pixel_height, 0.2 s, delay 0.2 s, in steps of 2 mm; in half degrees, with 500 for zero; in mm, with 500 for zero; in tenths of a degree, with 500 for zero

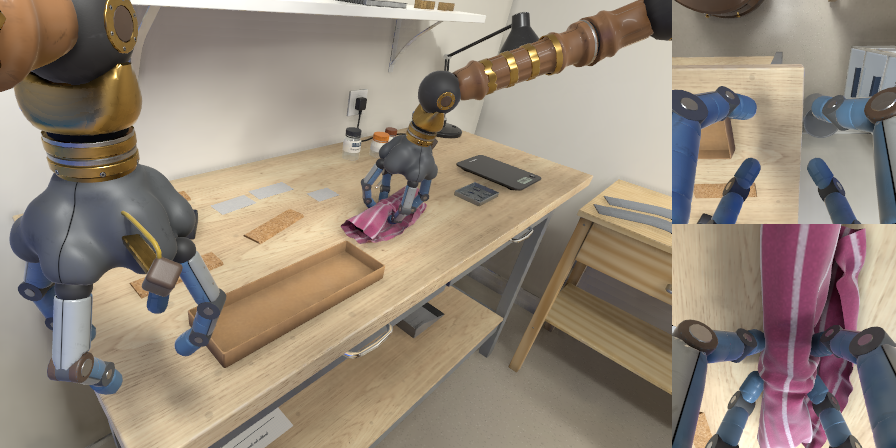R 167 436 829, -18 98 13, 16 15 -97, 53, tips 0 -36 179, 36 7 179, 4 36 179, -34 -6 178. L -168 318 286, 0 100 0, -4 0 -100, 80, tips 0 50 179, 49 0 179, 0 -50 179, -50 0 179. Base. Camera 1367, 5 51 86, 99 -10 0

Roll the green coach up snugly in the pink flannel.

R385205467519500528485t500508497i486493495m495487495r512506495 L134333524t500500500i500500500m500500500r500500500 B500500500
